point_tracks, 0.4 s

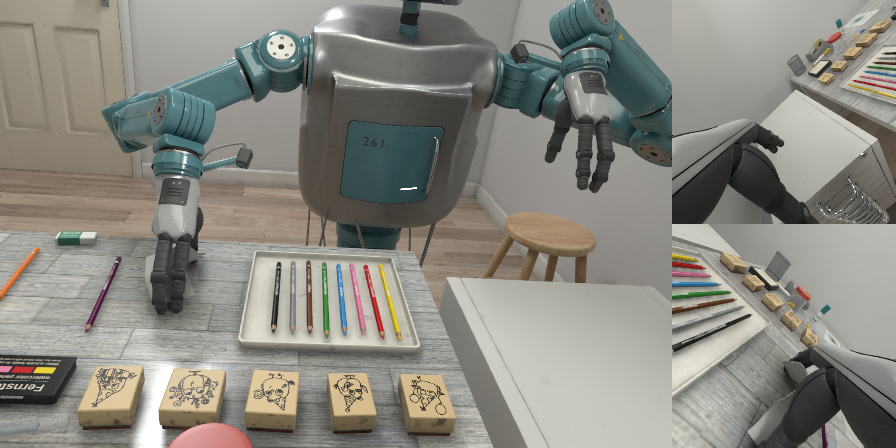R -205 76 675, -9 92 39, 6 39 -92, 96, tips 15 -19 119, 21 103 124, 4 109 122. L 343 -83 750, -9 90 42, -5 -43 90, 96, tips 15 12 123, 21 -106 124, 4 -106 125. Camera 380, 9 -90 -42
0: (178.3, 195.1, 0.629)
1: (190.1, 259.7, 0.729)
2: (170.8, 303.2, 0.622)
3: (0.015, -0.019, 0.119)
4: (0.021, 0.103, 0.124)
5: (0.004, 0.109, 0.122)
10: (591.2, 84.3, 0.700)
11: (549.8, 154.8, 0.803)
12: (586.6, 180.6, 0.698)
13: (0.015, 0.012, 0.123)
14: (0.021, -0.106, 0.124)
15: (0.004, -0.106, 0.125)

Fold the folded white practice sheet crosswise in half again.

0: (178.2, 195.2, 0.630)
1: (185.8, 268.6, 0.705)
2: (175.1, 292.4, 0.646)
3: (0.016, 0.025, 0.126)
4: (0.021, 0.076, 0.128)
5: (0.004, 0.091, 0.126)
10: (591.1, 84.5, 0.699)
11: (549.7, 155.0, 0.802)
12: (586.5, 180.9, 0.698)
